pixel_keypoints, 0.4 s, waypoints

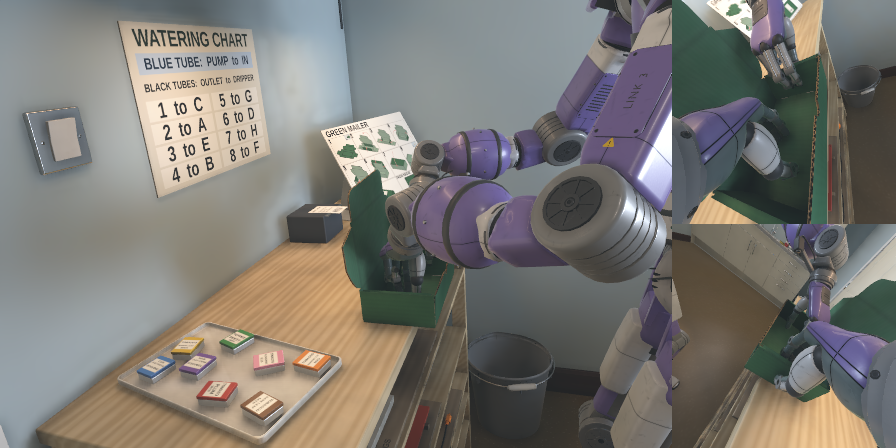R 189 68 1011, 5 99 16, -36 17 -92, 18, tips 15 35 122, 24 67 125, 7 67 125, -10 41 62. L 134 132 890, 11 95 29, 20 27 -94, 43, tips 16 -17 124, 24 -76 125, 6 -74 125, -10 -41 60. Base. Camera 1241, -11 -95 -30

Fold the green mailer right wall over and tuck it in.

R588461500590545493588548508t501511497i498492498m500493498r500500500 L567515500577617504566597498t500496500i500501500m500499500r500500500 B500500500
